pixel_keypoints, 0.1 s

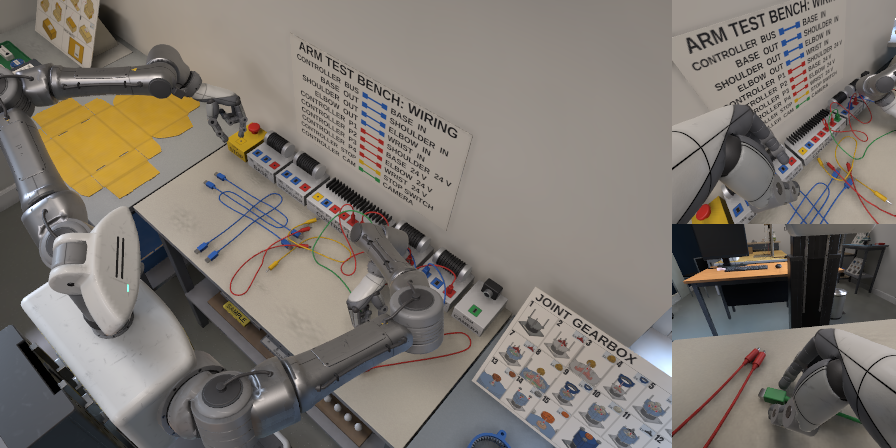R 94 274 1353, 26 91 32, -91 34 -24, 11, tips 15 31 134, 16 70 135, 7 47 81, -11 43 71. L -265 -229 1354, 14 82 56, -91 33 -26, 13, tips 15 -30 134, 17 -71 135, 7 -47 80, -11 -44 71. Base. Camera 2058, 0 -61 -79

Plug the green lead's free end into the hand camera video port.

R524599502542655503529663502t500500500i499500500m500500500r500500500 L384298500t500500500i500501500m500500500r500500500 B500500500
